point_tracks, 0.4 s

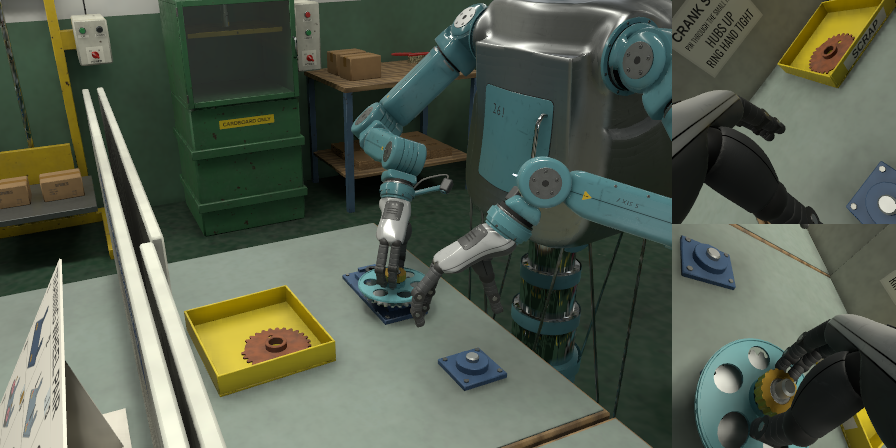R 110 92 1172, 3 92 40, -36 38 -85, 52, tips 15 12 125, 21 80 126, 4 80 125. L 178 126 918, 3 92 39, 99 -8 11, 96, tips 15 12 123, 21 -103 125, 4 -106 126. Base. Camera 624, -3 -92 -39
0: (394.5, 213.0, 1.125)
1: (399.2, 264.0, 1.203)
2: (388.1, 281.3, 1.142)
3: (0.015, 0.012, 0.125)
4: (0.021, 0.080, 0.126)
5: (0.004, 0.080, 0.125)
10: (460.4, 233.8, 0.871)
11: (494.9, 305.1, 0.924)
12: (418.0, 312.8, 0.911)
13: (0.015, 0.012, 0.123)
14: (0.021, -0.103, 0.125)
15: (0.004, -0.106, 0.126)
base: (0.000, 0.000, 0.000)

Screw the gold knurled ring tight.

0: (393.9, 213.3, 1.125)
1: (383.7, 265.0, 1.202)
2: (403.7, 280.8, 1.142)
3: (0.015, 0.013, 0.125)
10: (460.3, 234.0, 0.871)
11: (494.9, 305.2, 0.924)
12: (417.9, 313.0, 0.911)
14: (0.021, -0.106, 0.124)
